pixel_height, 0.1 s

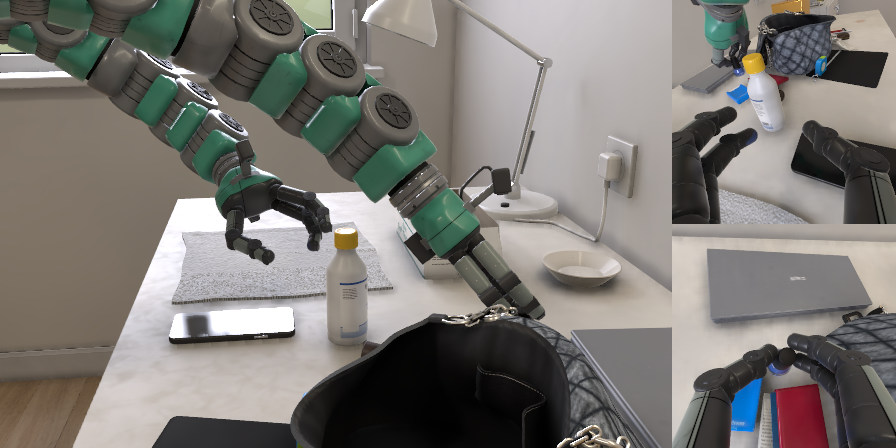R 185 308 660, 63 71 -30, -17 -25 -95, 11, tips 0 -15 145, 12 11 145, -12 15 146. L -68 294 837, 48 38 -79, -88 22 -42, 55, tips 0 28 146, 12 -54 147, -12 -35 147. Camera 390, 0 30 95, 100 2 0

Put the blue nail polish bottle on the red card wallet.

R525319071501499499489t500506498i500499500m500491497 L284244096500500500500t500500500i500500500m500500500
